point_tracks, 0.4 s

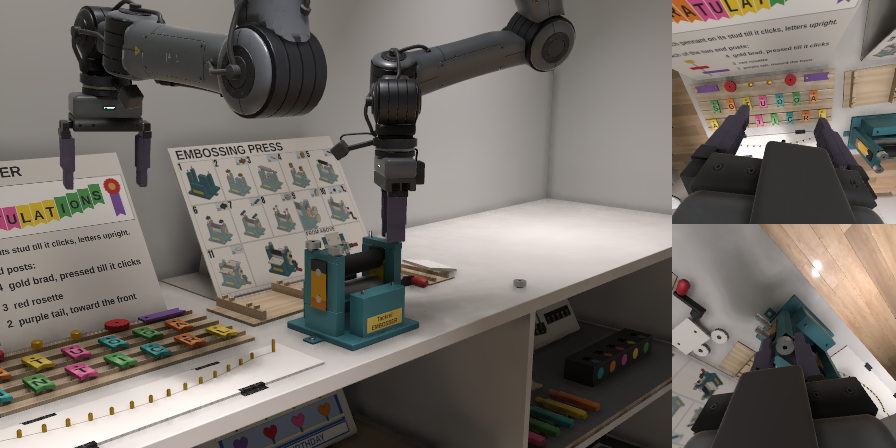R 93 12 1245, -1 98 19, 14 19 -97, 31. L -338 -67 1129, -8 96 27, 88 -6 46, 94. Base. Camera 413, 1 -98 -20
0: (393.8, 156.6, 1.222)
1: (389.0, 227.5, 1.270)
2: (395.7, 233.9, 1.221)
10: (104.6, 95.3, 1.097)
11: (143.6, 176.4, 1.155)
12: (64.0, 178.7, 1.103)
base: (0.000, 0.000, 0.000)

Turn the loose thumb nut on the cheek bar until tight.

0: (394.0, 156.7, 1.221)
1: (390.7, 228.4, 1.263)
2: (394.1, 233.2, 1.226)
